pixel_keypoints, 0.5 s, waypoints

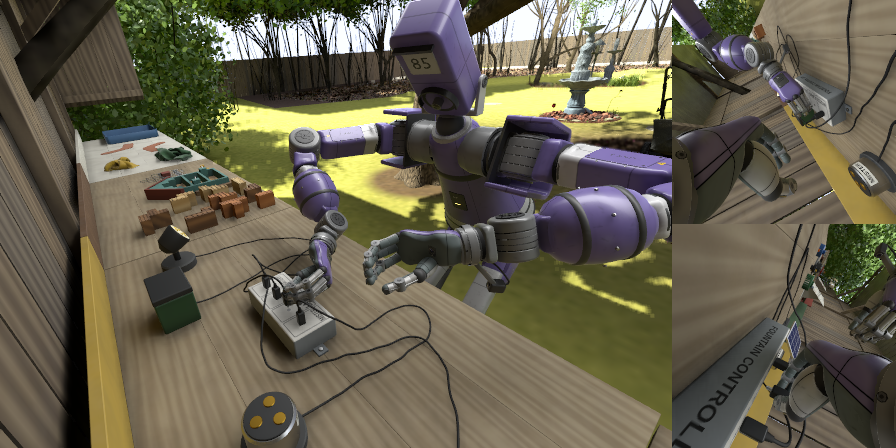R -98 150 676, -77 48 -41, 60 33 -73, 9, tips 16 37 123, 20 61 125, 4 61 125, -13 56 122. L 71 92 515, -78 47 -43, 60 31 -74, 23, tips 15 -28 124, 21 -66 125, 4 -66 125, -12 -67 122. Base. Camera 513, -7 -89 -45

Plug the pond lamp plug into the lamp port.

R498566508451609503456616513t502523490i500484494m500493497r500500500 L592529500552592503535576496t500500500i500500500m500500501r500500500 B500500500
